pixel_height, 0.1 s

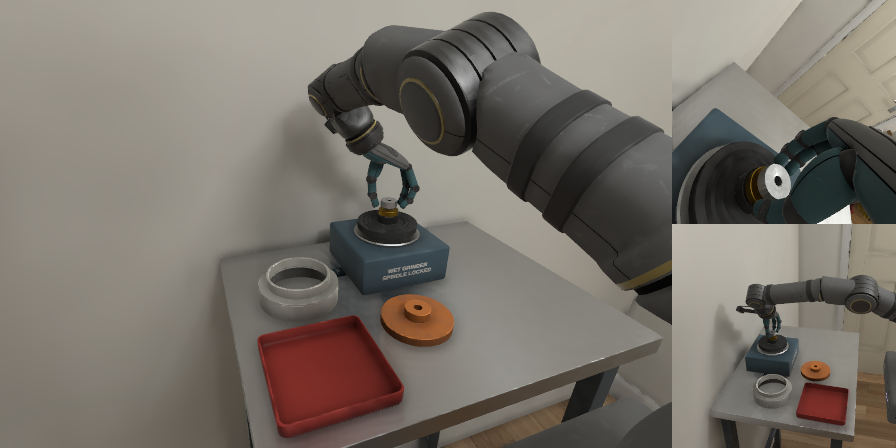R 100 239 643, 0 100 1, 99 0 15, 36, tips 12 16 104, 18 64 106, 3 64 105. Base. Camera 374, 1 41 91, 100 -2 0

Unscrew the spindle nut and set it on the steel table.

R388200135500500500499t500500500i500498500m500498500 B500500500
